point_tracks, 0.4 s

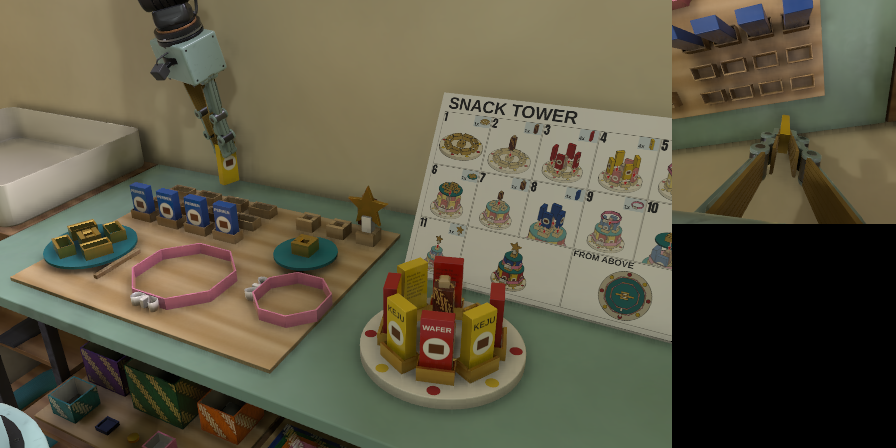R -238 -169 1339, 22 77 59, -69 -31 66, 17. Camera 551, -4 -89 -45
0: (202.0, 91.6, 1.268)
1: (226.8, 144.6, 1.327)
2: (216.8, 140.7, 1.351)

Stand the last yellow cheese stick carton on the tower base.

0: (213.8, 64.4, 1.198)
1: (238.1, 121.4, 1.260)
2: (227.1, 118.7, 1.280)
